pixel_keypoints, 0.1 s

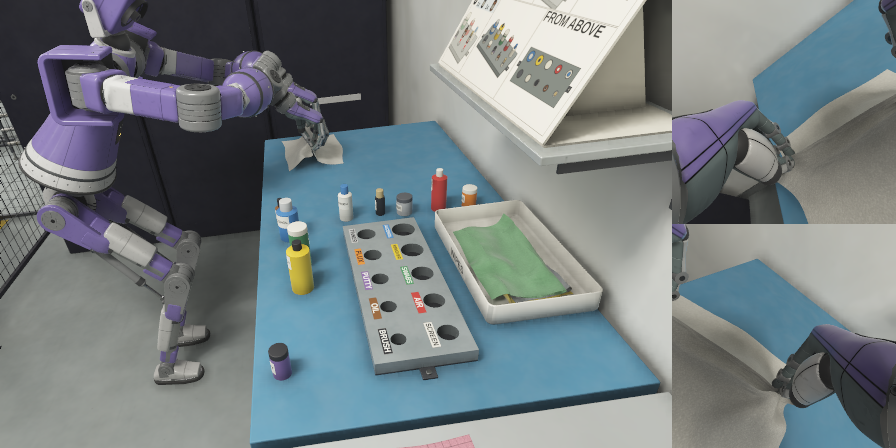R -70 -238 1426, 9 85 52, 99 -14 6, 0, tips 10 48 121, 21 51 126, 4 62 123, -13 52 122. L -92 -332 1583, 9 85 53, -99 13 -5, 0, tips 18 -47 121, 23 -59 126, 4 -53 123, -12 -52 122. Base. Camera 597, -8 -85 -52

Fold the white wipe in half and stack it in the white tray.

R471318498472378498479377498t508520490i498480490m499497499r500500500 L467293498t500483491i497518493m500504498r500499500 B500500500
